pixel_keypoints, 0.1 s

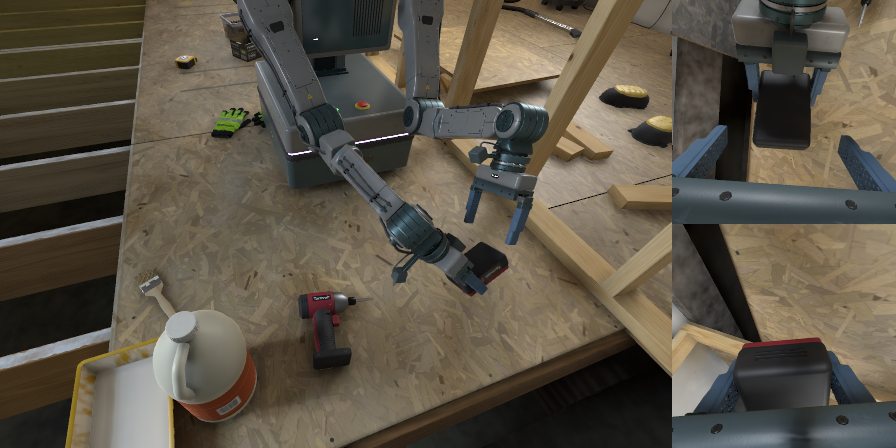R 283 117 716, 70 54 47, -32 -35 88, 75. L 318 7 687, -14 94 32, -31 -35 88, 110. Camera 773, 3 -68 -73

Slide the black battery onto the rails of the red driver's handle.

R598537498642593504617565492 L667425504
